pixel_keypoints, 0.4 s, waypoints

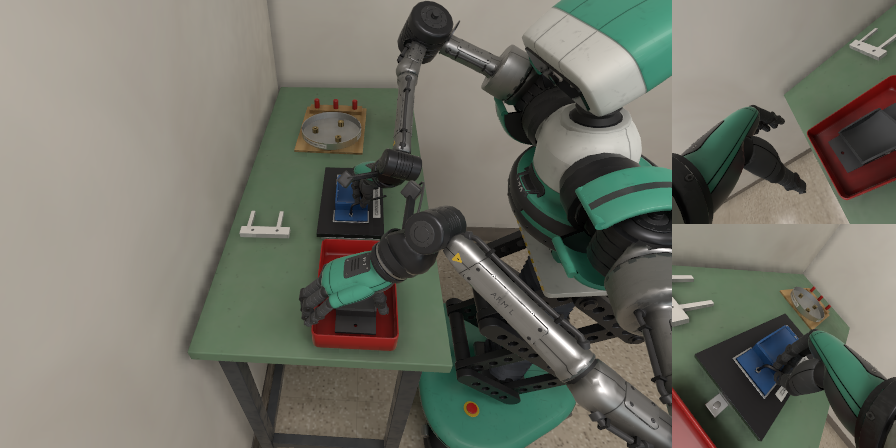R 63 -57 939, -4 64 76, -33 -73 60, 0, tips 16 38 124, 25 52 126, 6 54 125, -10 43 56, -22 42 51. L 18 129 616, 1 71 70, 100 5 -7, 96, tips 15 10 124, 21 -102 125, 4 -104 125, -12 -104 121, -28 -102 104. Base. Camera 695, -2 -71 -71

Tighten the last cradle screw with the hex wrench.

R530405497527467498524458498t503516494i497491497m499493496r500500499l500500501 L510545501547623500474617500t500501500i500499500m500501500r500500500l500498500 B500500500
